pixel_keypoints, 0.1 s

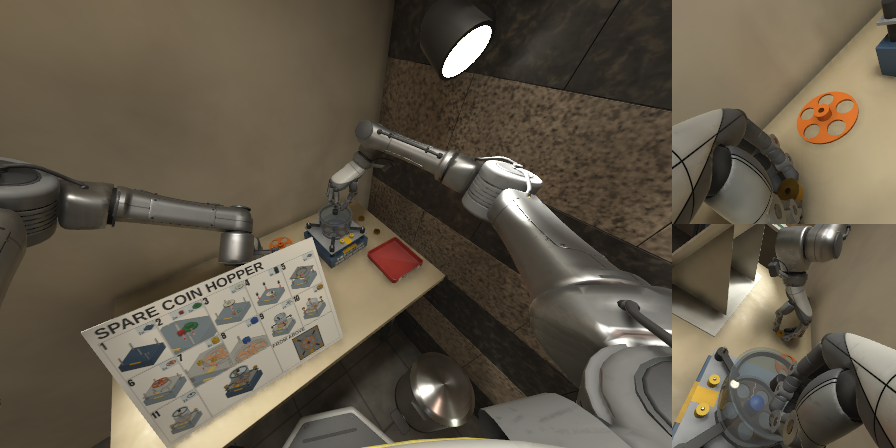R 25 -62 758, -1 71 70, -93 25 -27, 0, tips 18 46 131, 24 58 133, 6 61 133, -11 66 131. L -260 134 760, 0 72 69, 33 66 -68, 17, tips 16 -33 134, 26 -66 136, 6 -65 135, -11 -60 132. Base. Head -10 44. Camera 648, 0 -72 -70

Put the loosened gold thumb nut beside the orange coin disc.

R508433518511475517503478513t498494502i501506502m501503501r500500500 L415523508424562514424555501t501474491i497517494m500508497r500499500 B500500500 E500501
